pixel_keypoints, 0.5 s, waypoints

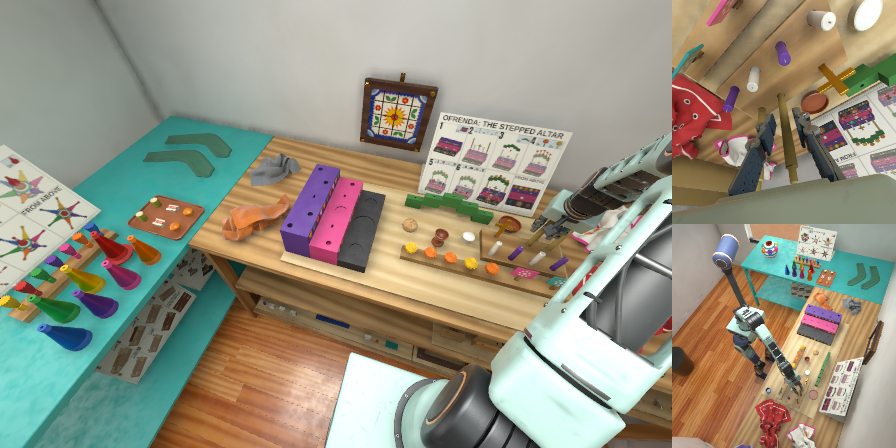R 624 20 778, 27 33 91, -74 -53 41, 32. Base. Camera 751, 0 -62 -79

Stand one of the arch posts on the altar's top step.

R725487522714514519696501519 B500500500
